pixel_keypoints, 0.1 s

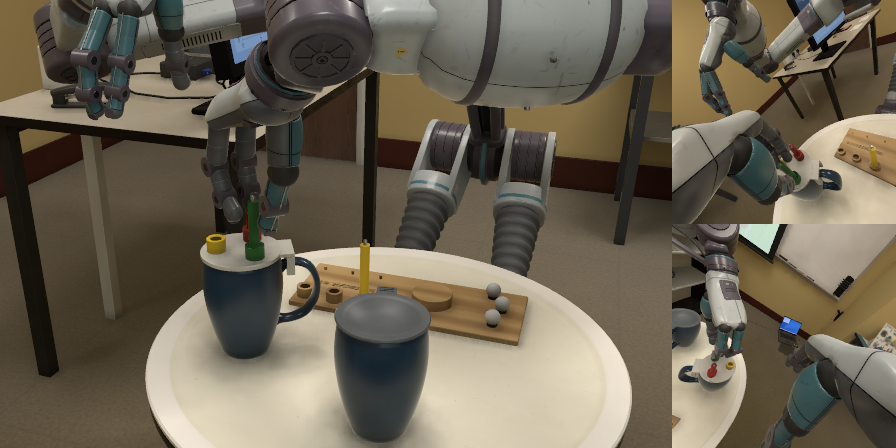R -220 -157 853, -1 92 40, -38 36 -85, 119, tips 21 -13 152, 30 130 154, 6 130 155. L -84 -15 766, -4 88 47, 66 37 -65, 22, tips 21 -37 153, 34 -79 155, 9 -80 154. Camera 474, 1 -92 -40

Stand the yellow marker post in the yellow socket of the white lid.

R300140500 L417311500432488498406465502t500502500i500499500m500498499
